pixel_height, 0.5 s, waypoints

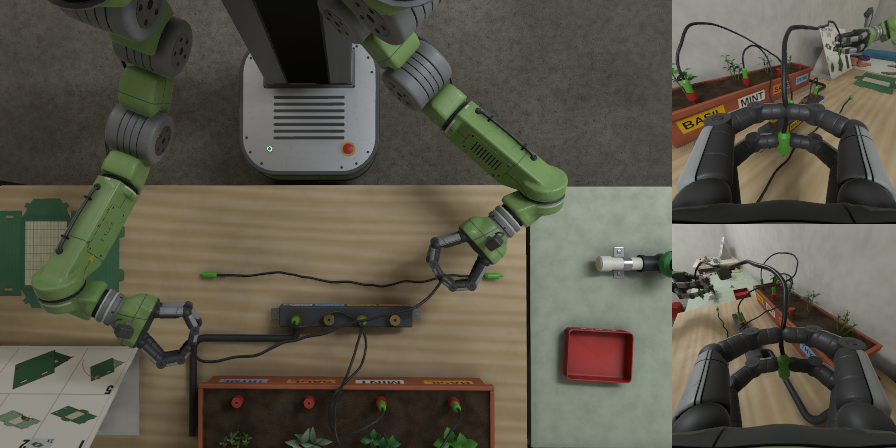R -278 986 -201, 86 25 -44, -46 1 -89, 0, tips 18 -8 130, 18 6 130, -18 11 129, -18 -12 129. L 163 1029 -84, -74 15 -66, -67 -2 74, 0, tips 19 7 129, 18 -5 129, -18 -11 129, -18 12 129. Base. Camera 1183, -2 100 2, 100 2 0

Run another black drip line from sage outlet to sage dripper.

R271396240488519476500t500517487i500474478m500476483r500526481 L418312164489494510500t500485488i500525480m500525482r500475482 B500500500
